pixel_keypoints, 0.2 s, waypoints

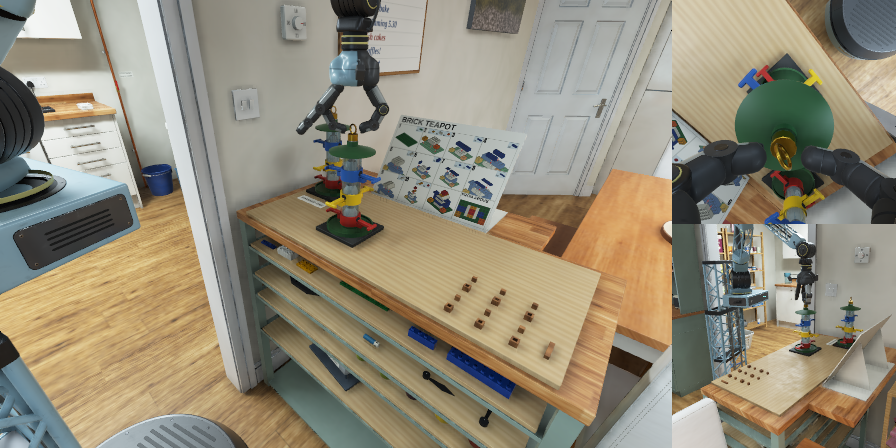R 41 -229 793, 0 88 48, -100 2 -3, 30, tips 0 -28 158, 30 125 157, 0 25 161, -30 123 159. Camera 471, 1 -88 -48

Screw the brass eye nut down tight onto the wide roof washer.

R517281500525358514506363485t500500500i500499500m500500500r500503497
